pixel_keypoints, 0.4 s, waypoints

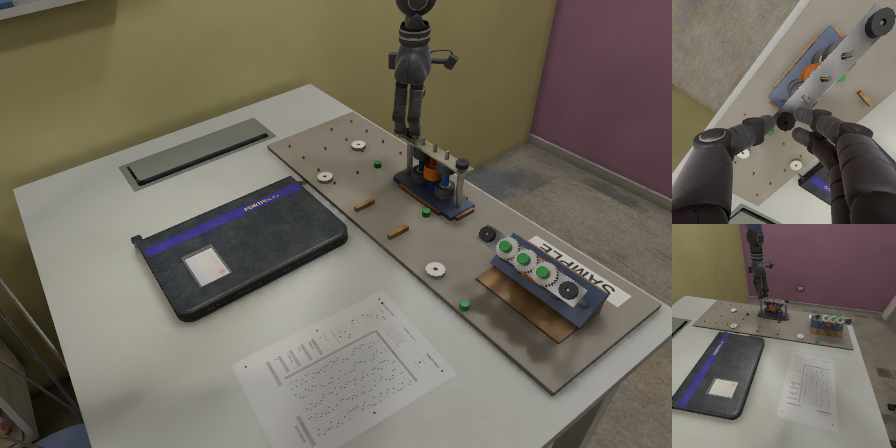R 162 -215 1087, 6 78 63, -31 61 -73, 23, tips 0 -23 176, 15 22 178, -15 22 178. Base. Camera 705, -7 -76 -65

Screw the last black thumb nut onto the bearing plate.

R573270499566343501579357498t500500500i500500500m500500500 B500500500
